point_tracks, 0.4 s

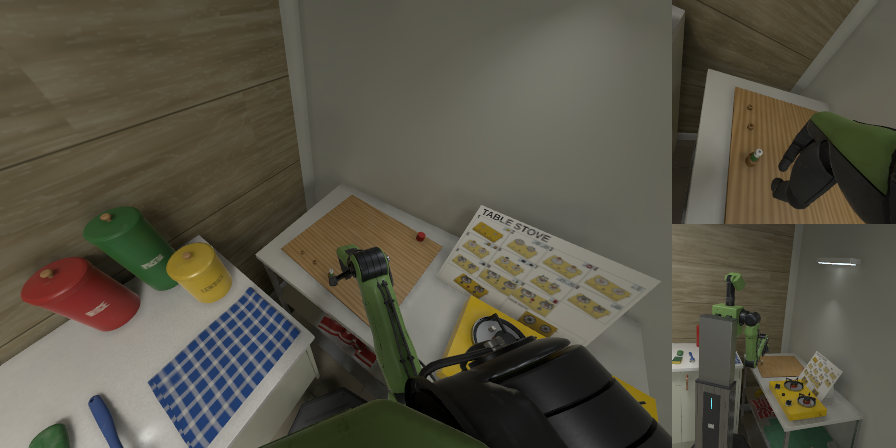R 28 149 700, 0 67 74, -28 -71 65, 3, tips 16 33 122, 16 59 123, 6 43 72, -10 40 65. Base. Head -18 48. Camera 1614, 0 -67 -74
0: (345.3, 248.0, 0.611)
1: (345.1, 273.8, 0.693)
2: (342.9, 267.6, 0.708)
3: (0.016, 0.033, 0.122)
4: (0.016, 0.059, 0.123)
5: (0.006, 0.043, 0.072)
6: (-0.010, 0.040, 0.065)
base: (0.000, 0.000, 0.000)
head: (-0.315, 0.838)

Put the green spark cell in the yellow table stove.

0: (329.4, 238.7, 0.662)
1: (332.2, 265.0, 0.740)
2: (328.4, 256.6, 0.763)
3: (0.015, 0.025, 0.125)
4: (0.015, 0.068, 0.126)
5: (0.007, 0.043, 0.075)
6: (-0.010, 0.040, 0.066)
